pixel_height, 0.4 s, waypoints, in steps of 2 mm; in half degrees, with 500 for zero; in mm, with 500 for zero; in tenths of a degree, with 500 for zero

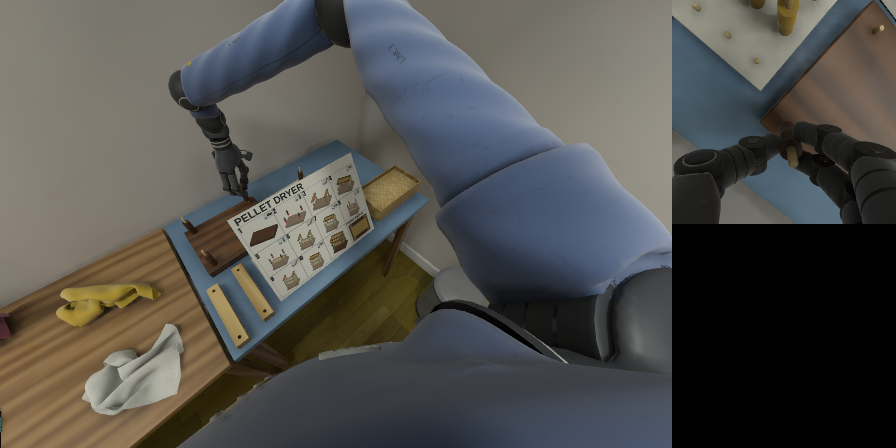R -355 598 621, 3 100 -5, -15 -4 -99, 8, tips 0 -14 175, 15 17 177, -15 16 177. Base. Camera 1481, 0 80 60, 100 0 0

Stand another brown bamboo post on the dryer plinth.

R243189437500500500492t500518491i500484494m500487494 B500500500
